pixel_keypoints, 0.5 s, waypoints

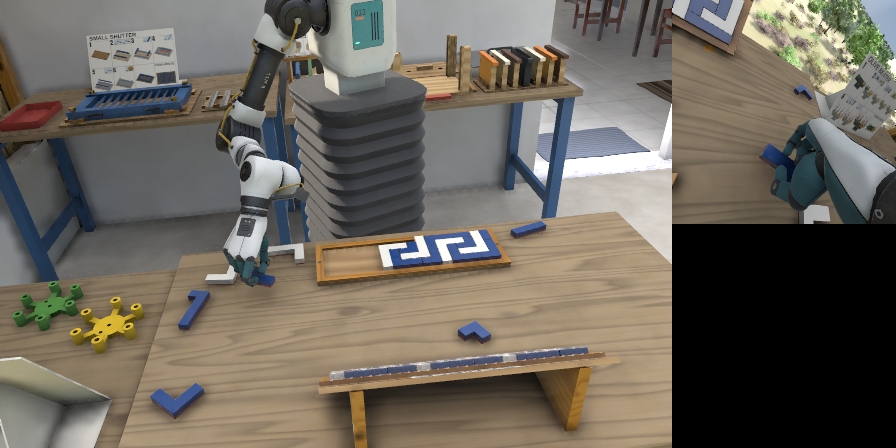R -166 118 1116, 7 85 52, -33 51 -79, 8, tips 18 30 107, 18 62 108, 7 44 65, -9 41 58, -21 41 52. Base. Camera 1536, -8 -85 -52

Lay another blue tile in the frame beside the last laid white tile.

R457493516461560513465568518t500512494i502488494m500501498r499501499l500500500 B500500500
